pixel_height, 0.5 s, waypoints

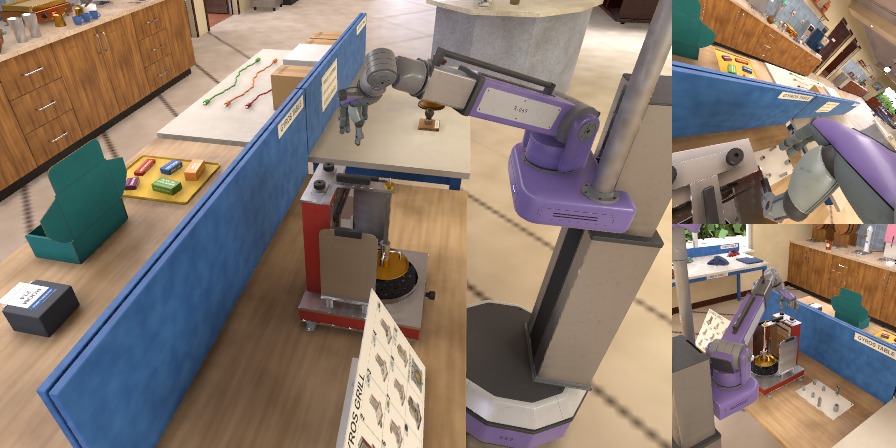R 36 521 1112, 0 100 -1, -41 0 91, 60, tips 15 10 122, 24 85 123, 6 85 123, -8 31 78, -18 32 70. Base. Camera 1021, 0 59 81, 100 1 0

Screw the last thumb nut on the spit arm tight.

R365124524500500499501t500500500i500500500m500501500r500500499l500500501 B500500500
